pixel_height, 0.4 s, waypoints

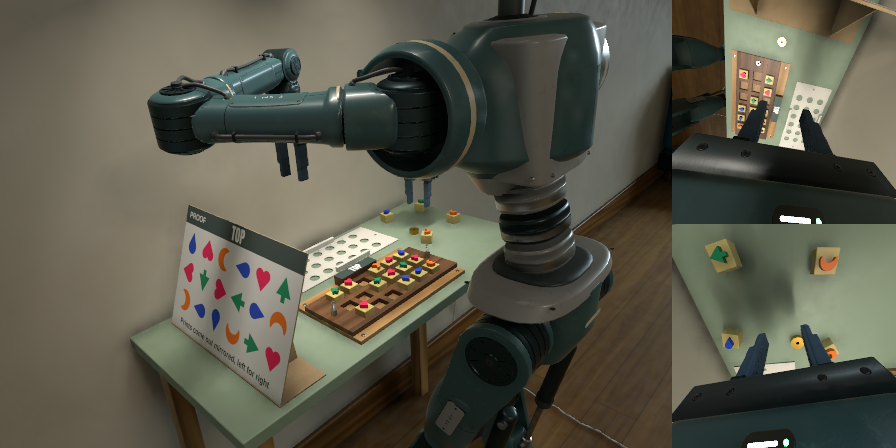R 189 548 1382, 0 100 0, 77 0 -63, 46. L -115 307 991, 0 100 0, -69 0 73, 46. Base. Camera 628, -4 40 92, 100 9 0

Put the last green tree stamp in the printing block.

R419191064501494500500
